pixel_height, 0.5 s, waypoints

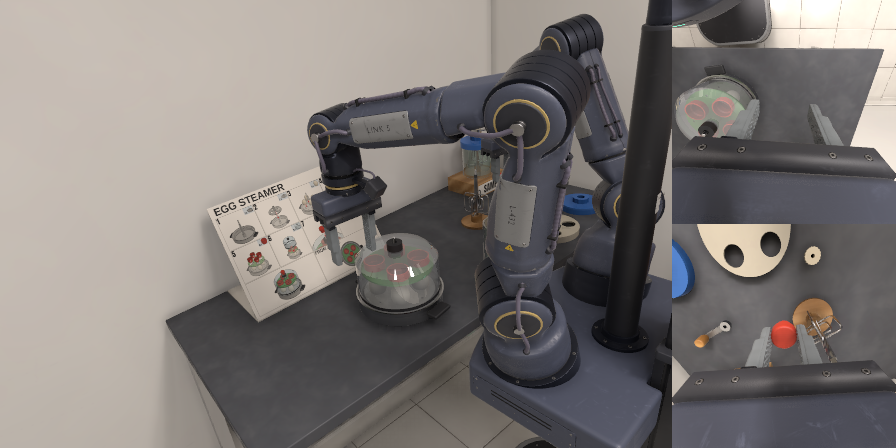R 397 543 1258, 0 100 1, -90 0 -44, 30. L -32 417 726, 0 100 0, -86 0 -51, 61. Camera 688, -7 44 89, 99 15 0

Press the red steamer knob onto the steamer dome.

R464188184500488501470 L353250271
